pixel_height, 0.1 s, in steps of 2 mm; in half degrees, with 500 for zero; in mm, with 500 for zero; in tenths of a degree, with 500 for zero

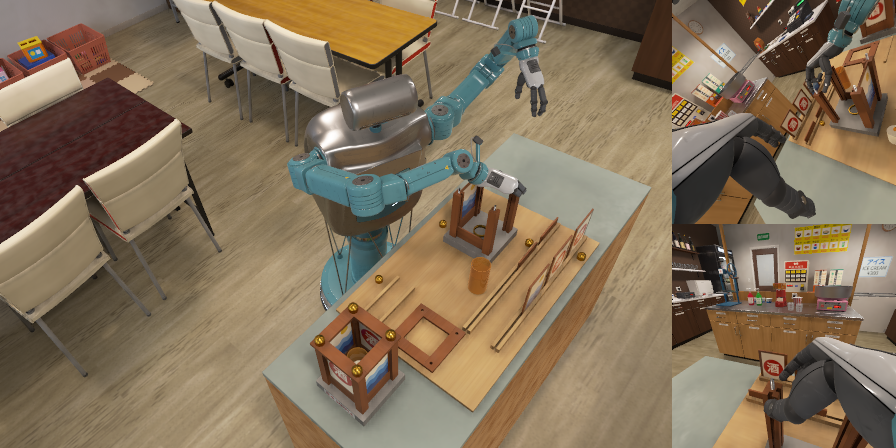R 426 1066 1105, 51 74 43, 69 -6 -72, 20, tips 15 22 124, 15 71 126, 7 43 74. L 509 955 1366, 1 100 0, -31 0 95, 90, tips 15 5 124, 21 -98 127, 4 -102 125. Base. Camera 2101, -7 73 68, 100 10 0

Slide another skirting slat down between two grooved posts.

R502186527498502503501t500500500i501500500m499500499 L527110565499519500480t500487500i500506499m500512500 B500500500
